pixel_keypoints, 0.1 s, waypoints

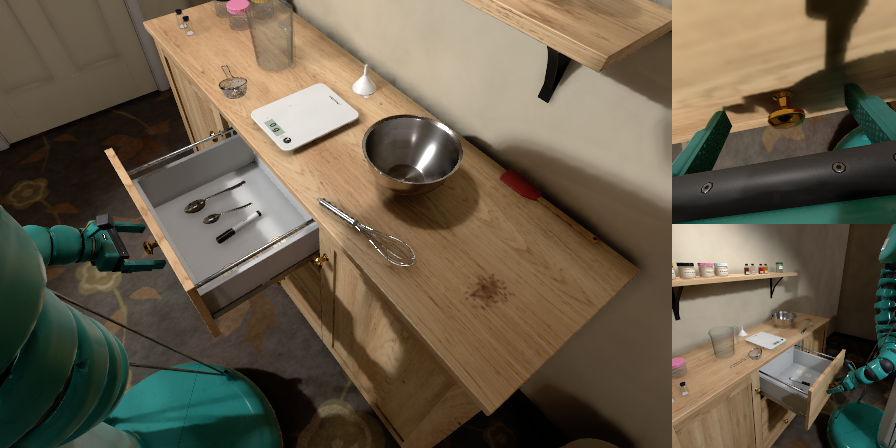R -429 50 940, 57 5 82, 60 66 -46, 110. Camera 882, 1 -59 -80

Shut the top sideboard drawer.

R271523508313496508336554509
